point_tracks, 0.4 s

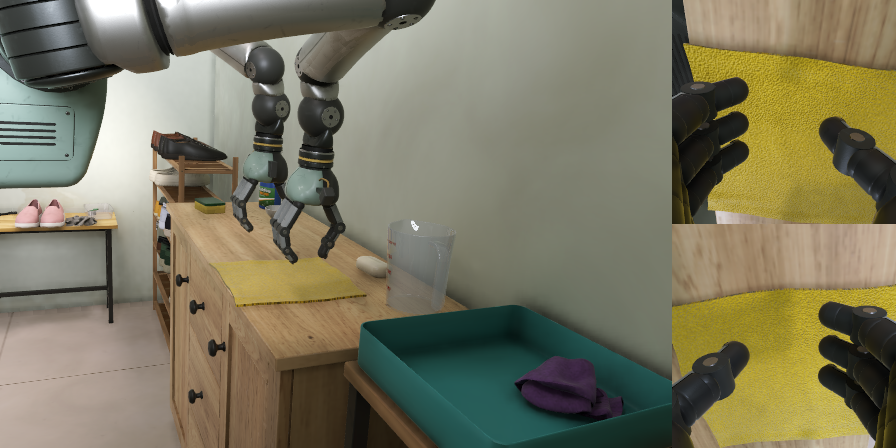R -52 45 953, -12 96 26, -92 -1 -39, 44, tips 0 -32 144, 23 30 146, 0 30 147, -23 30 146. L -155 -5 1133, -11 97 20, 91 2 42, 45, tips 0 32 145, 23 -30 146, 0 -30 147, -23 -30 147. Base. Camera 353, 7 -97 -22
0: (312.6, 181.3, 0.923)
1: (322.4, 248.4, 0.966)
2: (287.8, 248.8, 0.941)
3: (0.000, -0.032, 0.144)
4: (0.023, 0.030, 0.146)
5: (0.000, 0.030, 0.147)
6: (-0.023, 0.030, 0.146)
10: (265.3, 163.1, 1.109)
11: (275.3, 221.0, 1.147)
12: (245.1, 220.4, 1.120)
13: (0.000, 0.032, 0.145)
14: (0.023, -0.030, 0.146)
15: (0.000, -0.030, 0.147)
16: (-0.023, -0.030, 0.147)
base: (0.000, 0.000, 0.000)

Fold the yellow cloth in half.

0: (301.7, 183.4, 0.952)
1: (313.0, 249.1, 0.991)
2: (279.3, 249.8, 0.966)
10: (269.6, 167.6, 1.104)
11: (279.7, 225.5, 1.142)
12: (249.4, 225.0, 1.115)
16: (-0.023, -0.030, 0.146)
